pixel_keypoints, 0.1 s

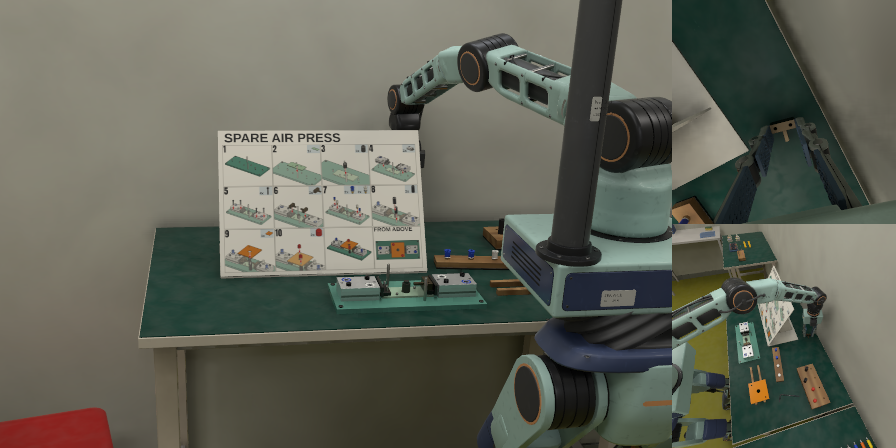R 145 -13 1942, -4 94 33, 10 -33 94, 35. Base. Camera 649, 3 -94 -33

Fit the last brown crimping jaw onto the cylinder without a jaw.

R565406494561483503561479486 B500500500
